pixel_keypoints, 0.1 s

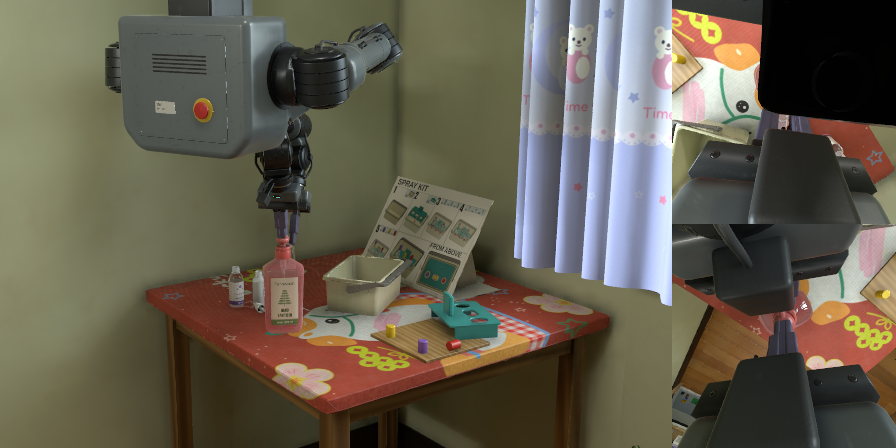R -129 18 2243, 4 87 48, 99 4 -16, 0. L -120 38 2295, -8 98 -17, -98 -4 20, 17. Base. Camera 815, 0 -97 -24

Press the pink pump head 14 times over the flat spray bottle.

R442451501442517501450517501 L455451500446522499455522501 B500500500
